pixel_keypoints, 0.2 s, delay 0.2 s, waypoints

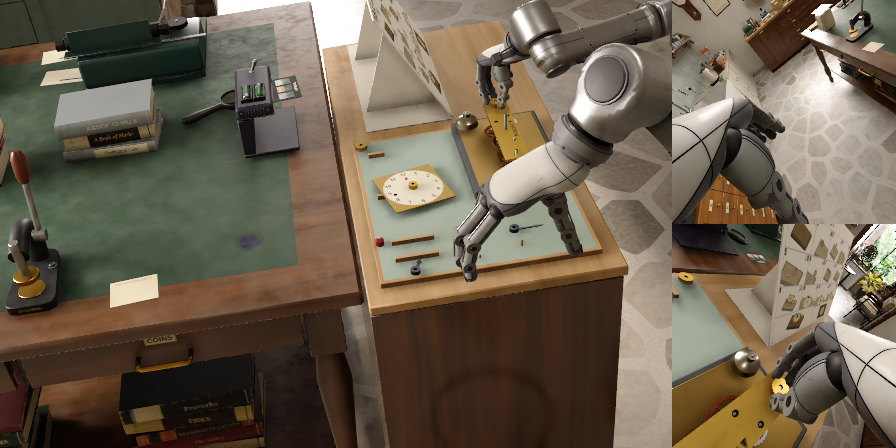R 329 -256 2052, 13 79 60, -48 -48 73, 16, tips 16 34 134, 27 66 136, 7 67 136, -11 47 60. L 210 29 1143, 13 79 60, 99 -16 0, 104, tips 9 10 133, 25 -112 135, 6 -113 135, -11 -113 131. Base. Camera 1172, -13 -79 -60

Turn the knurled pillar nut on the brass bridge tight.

R656235500664319499651307501t500499499i500502500m499500500r500499500 L679408500734524500628549500 B500500500
